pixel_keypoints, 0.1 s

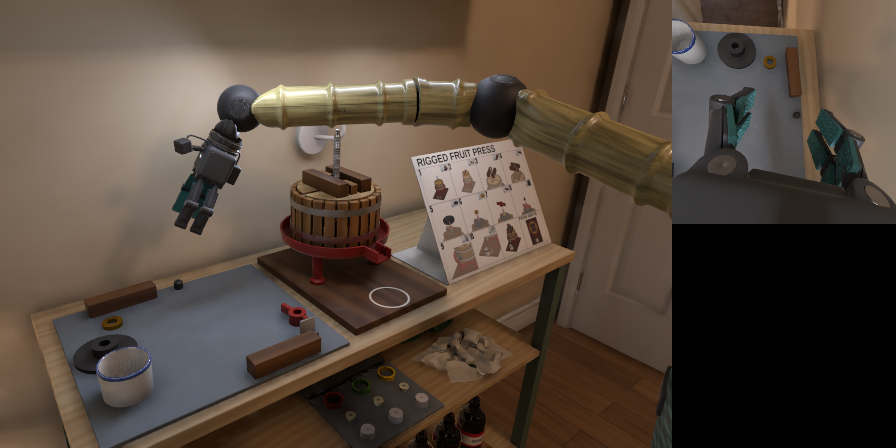R -286 -15 943, -47 87 16, -34 -34 88, 79. Camera 1274, 3 -93 -37

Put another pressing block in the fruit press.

R361426519338520512329495505
